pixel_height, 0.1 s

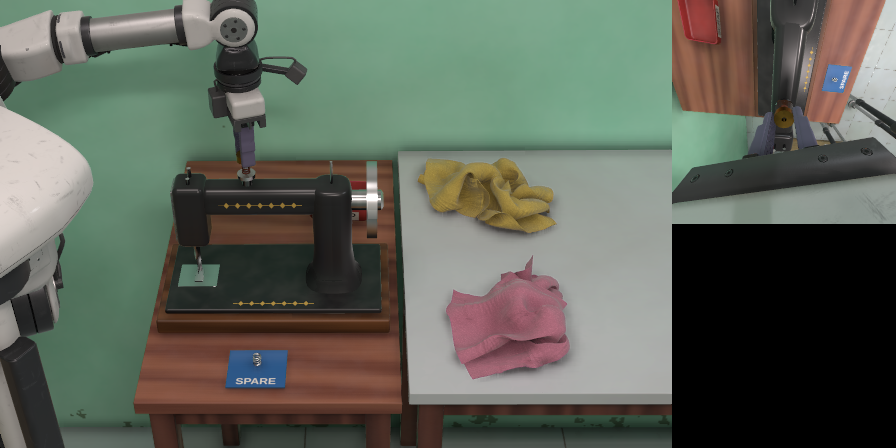R -155 933 1414, 0 100 0, 30 0 -95, 26. Camera 1212, -1 60 80, 100 2 0

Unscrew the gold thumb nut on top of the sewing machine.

R243150281500440500490
